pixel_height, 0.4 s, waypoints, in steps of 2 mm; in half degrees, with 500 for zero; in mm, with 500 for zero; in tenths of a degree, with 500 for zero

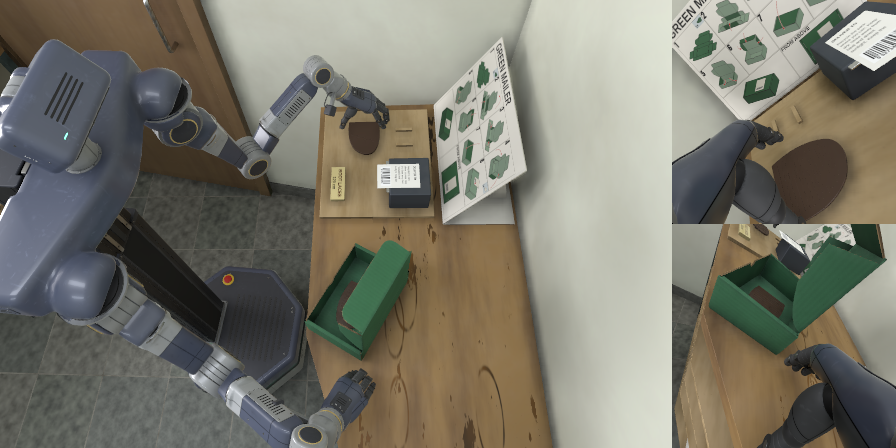R -68 1114 131, 3 100 4, 54 -5 84, 96, tips 15 -13 123, 21 106 124, 4 107 125, -13 107 121, -28 103 103. L -3 1098 891, -1 100 0, -100 -1 0, 96, tips 15 16 121, 21 -106 124, 4 -111 123, -13 -111 120, -29 -108 100. Base. Camera 2022, -7 89 46, 100 8 0

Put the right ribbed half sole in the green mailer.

R343397454500500500499t500500500i500500500m500500500r500500500l500502499 L363132445500500500499t500500500i500496498r500500500l500500500 B500500500
